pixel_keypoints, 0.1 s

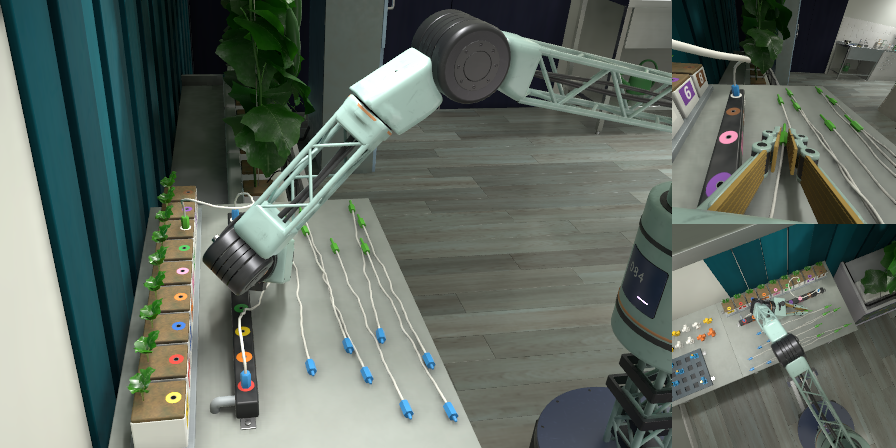R -121 65 1385, 11 2 99, 99 10 -11, 13. Base. Camera 1583, 4 -87 -49

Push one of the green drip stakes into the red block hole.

R431538495438537495447539496
